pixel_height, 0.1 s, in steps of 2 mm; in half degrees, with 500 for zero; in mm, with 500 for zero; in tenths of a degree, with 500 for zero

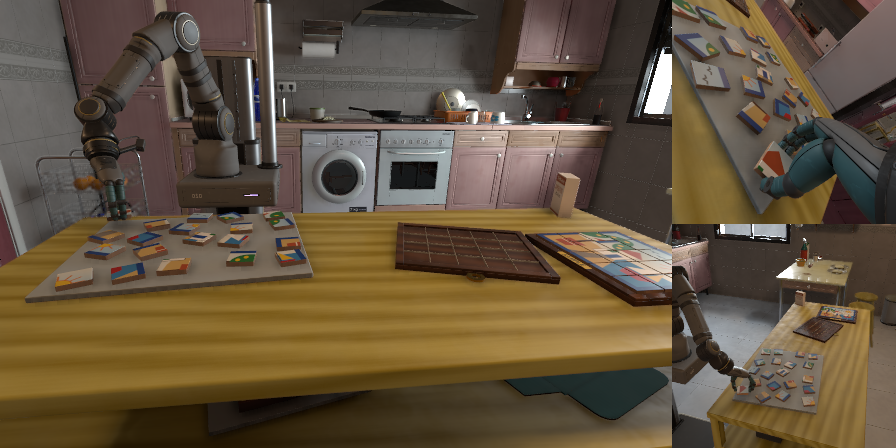R -450 235 722, 1 100 -1, 51 -1 -86, 41, tips 13 12 105, 18 65 105, 4 66 105. Base. Camera 1095, 1 33 94, 100 -2 0

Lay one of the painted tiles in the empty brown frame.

R124206439500509500486t500505500i500497500m500499499 B500500500
